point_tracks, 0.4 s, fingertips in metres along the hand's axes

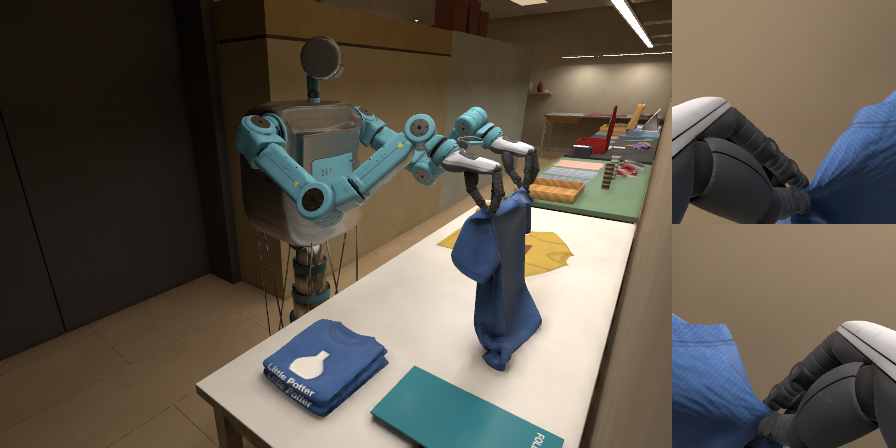R 329 -34 818, 28 95 11, 72 -14 -68, 0, tips 15 36 124, 22 49 125, 3 46 124. L 494 -105 1006, 28 96 10, -72 14 68, 0, tips 16 -37 125, 22 -50 125, 5 -45 125. Base. Camera 1413, -1 -94 -34
0: (476.2, 151.8, 0.805)
1: (485.4, 207.6, 0.825)
2: (494.8, 206.1, 0.811)
3 thumb: (0.015, 0.036, 0.124)
4 index: (0.022, 0.049, 0.125)
5 middle: (0.003, 0.046, 0.124)
10: (513.9, 137.9, 0.994)
11: (520.5, 183.7, 1.013)
12: (528.6, 182.1, 1.000)
13 thumb: (0.016, -0.037, 0.125)
14 index: (0.022, -0.050, 0.125)
15 middle: (0.005, -0.045, 0.125)
base: (0.000, 0.000, 0.000)

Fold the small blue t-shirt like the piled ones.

0: (456.0, 166.5, 0.841)
1: (465.0, 219.7, 0.861)
2: (473.6, 218.4, 0.847)
3 thumb: (0.019, 0.069, 0.109)
4 index: (0.018, 0.026, 0.113)
5 middle: (0.005, 0.037, 0.119)
10: (495.9, 150.2, 1.030)
11: (502.5, 194.2, 1.049)
12: (510.0, 192.9, 1.035)
13 thumb: (0.020, -0.071, 0.108)
14 index: (0.018, -0.026, 0.113)
15 middle: (0.005, -0.037, 0.119)
